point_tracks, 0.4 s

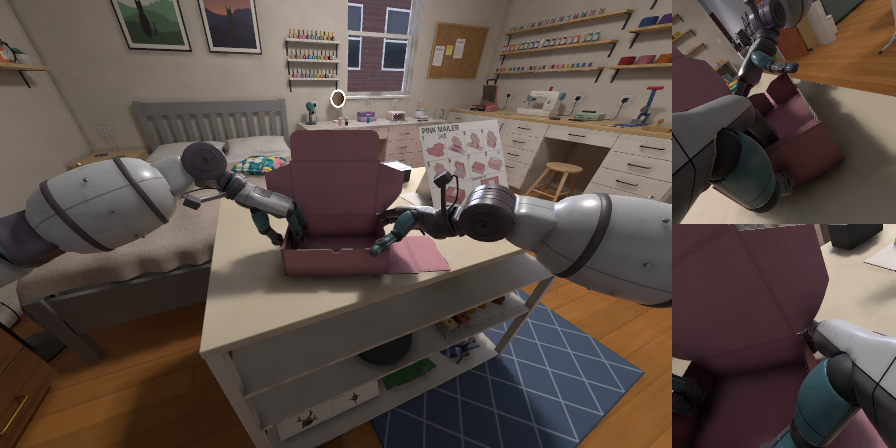R 89 39 563, -82 52 25, 7 -34 94, 119, tips 31 -30 142, 28 153 135, 5 157 133. L -124 50 572, 20 83 53, -98 19 7, 3, tips 22 -51 150, 29 -74 153, 7 -75 153. Base. Head 1 32. Camera 1183, 0 -85 -53
0: (413.6, 213.1, 0.534)
1: (373.0, 251.1, 0.498)
2: (368.4, 228.5, 0.629)
3: (0.031, -0.030, 0.142)
4: (0.028, 0.153, 0.135)
5: (0.005, 0.157, 0.133)
10: (270.2, 201.2, 0.509)
11: (282.2, 243.2, 0.573)
12: (290.9, 241.6, 0.571)
13: (0.022, -0.051, 0.150)
14: (0.029, -0.074, 0.153)
15: (0.007, -0.075, 0.153)
base: (0.000, 0.000, 0.000)
head: (0.020, 0.558)

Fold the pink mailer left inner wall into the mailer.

0: (412.3, 216.3, 0.536)
1: (371.6, 254.9, 0.504)
2: (367.5, 229.7, 0.633)
3: (0.022, -0.023, 0.145)
4: (0.030, 0.150, 0.136)
5: (0.006, 0.155, 0.134)
10: (281.3, 206.9, 0.518)
11: (284.4, 248.1, 0.581)
12: (292.1, 247.8, 0.581)
13: (0.026, -0.076, 0.139)
14: (0.029, -0.055, 0.145)
15: (0.007, -0.066, 0.150)
head: (0.021, 0.559)
